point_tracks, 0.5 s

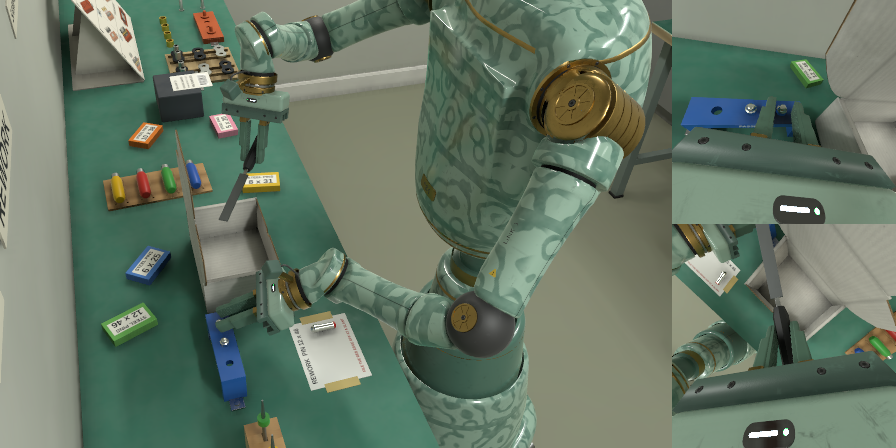R -153 -127 1276, -11 92 38, -97 -18 17, 18. L -192 162 1196, -91 36 19, -11 -66 75, 23. Base. Camera 984, 3 -76 -65
0: (255.7, 89.3, 1.230)
1: (261.5, 155.8, 1.273)
2: (241.7, 152.3, 1.279)
10: (286.0, 292.9, 1.173)
11: (223.6, 307.5, 1.212)
12: (223.2, 326.5, 1.180)
base: (0.000, 0.000, 0.000)

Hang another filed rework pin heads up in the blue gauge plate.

0: (255.9, 89.1, 1.230)
1: (256.9, 154.8, 1.274)
2: (246.6, 153.0, 1.278)
10: (299.6, 262.2, 1.135)
11: (251.4, 293.1, 1.200)
12: (253.1, 312.2, 1.168)
